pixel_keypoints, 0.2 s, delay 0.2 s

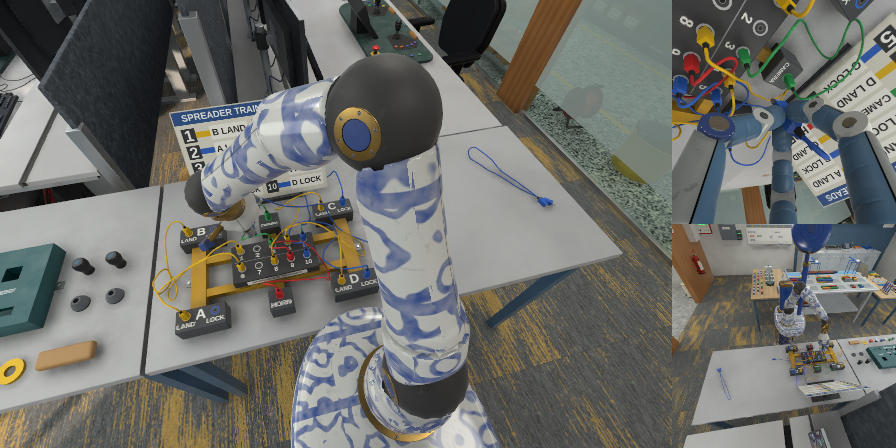R -207 -14 727, -4 14 99, -40 -91 11, 6, tips 0 -8 144, 11 4 146, -12 5 146. Base. Camera 1585, 0 -58 -81

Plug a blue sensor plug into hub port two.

R409514579415516567412506562t500501499i480497489m520496489 B500500500
